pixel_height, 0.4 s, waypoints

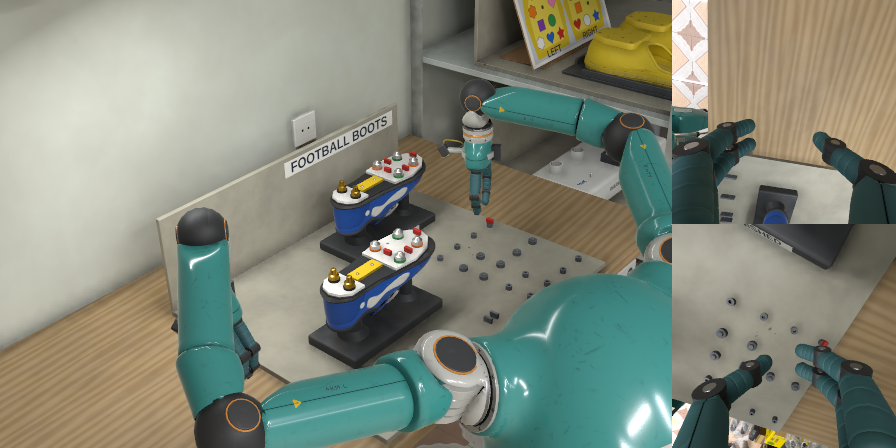R 247 967 1727, 3 100 -1, 27 1 96, 24, tips 0 -22 146, 12 20 147, -12 20 147. L -219 899 1138, 1 100 1, -82 0 58, 62, tips 0 40 145, 12 -39 146, -12 -39 147. Base. Camera 1076, -3 50 86, 100 5 0

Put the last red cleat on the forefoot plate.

R490204069500432503499t500500500i500499500m500500499 L222364177500500500501t500500500i500500500m500500500 B500500500
